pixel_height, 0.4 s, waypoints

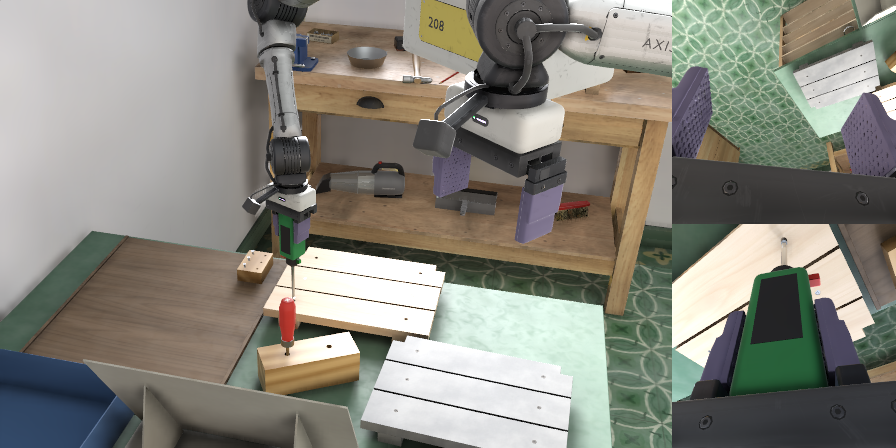R -77 869 1486, 1 100 -1, -79 1 62, 42. L 149 355 667, 0 100 0, -60 0 80, 94. Base. Camera 1088, 1 50 87, 100 -2 0

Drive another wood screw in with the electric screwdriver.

R291234208501501501490 L491200733 B500500500
